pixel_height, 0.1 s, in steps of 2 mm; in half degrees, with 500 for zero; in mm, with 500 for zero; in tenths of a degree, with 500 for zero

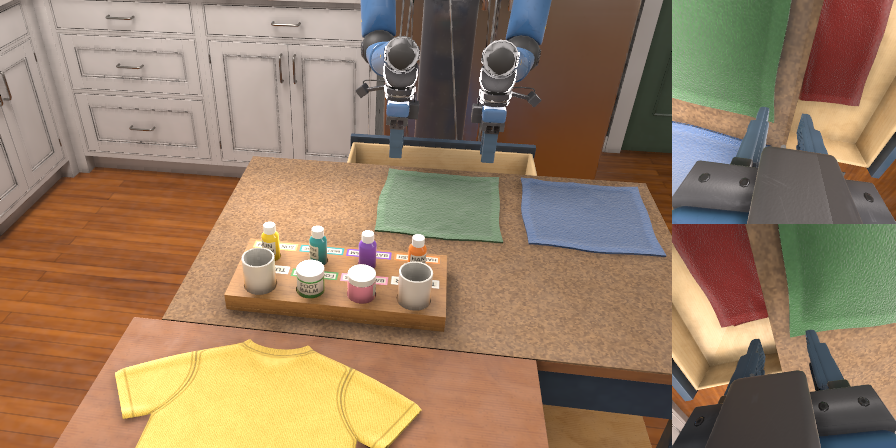R 139 684 1314, -1 100 -8, -15 -8 -99, 50. L 347 683 1281, -1 100 -7, 16 7 99, 36. Base. Camera 1541, 0 57 82, 100 1 0

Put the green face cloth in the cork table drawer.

R393156427503500499500 L488162428502500500506 B500500500
